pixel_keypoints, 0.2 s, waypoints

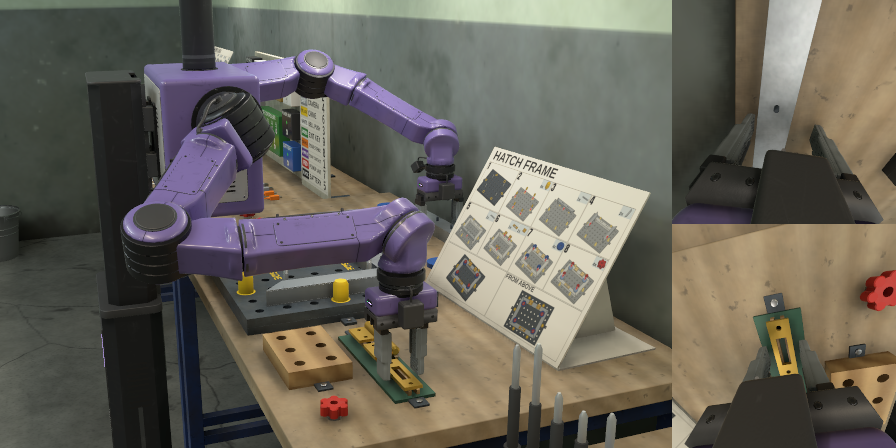R 95 210 1207, 1 96 27, -94 10 -31, 43. L 242 9 1923, 1 96 27, -94 10 -32, 80. Base. Camera 1384, -1 -96 -27

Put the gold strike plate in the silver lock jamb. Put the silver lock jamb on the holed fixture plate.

R563599500 L602432500582510500620502500 B500500500
